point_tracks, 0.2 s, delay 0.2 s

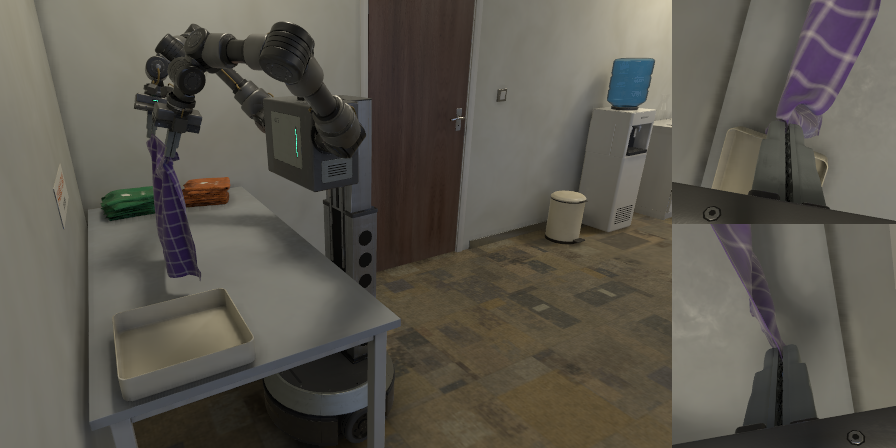R -601 -291 1459, -13 99 8, -86 -7 -51, 2. L -440 -191 1191, -36 82 44, 82 6 56, 2. Base. Camera 1454, -2 -93 -36
0: (153.6, 96.1, 1.449)
1: (153.6, 134.0, 1.465)
2: (146.4, 132.9, 1.454)
10: (178.3, 108.5, 1.138)
11: (173.2, 151.4, 1.197)
12: (164.8, 150.2, 1.185)
base: (0.000, 0.000, 0.000)

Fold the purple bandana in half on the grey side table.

0: (162.2, 95.5, 1.472)
1: (165.5, 133.0, 1.492)
2: (158.3, 132.4, 1.481)
10: (190.4, 108.1, 1.150)
11: (188.8, 150.8, 1.214)
12: (180.4, 150.3, 1.202)
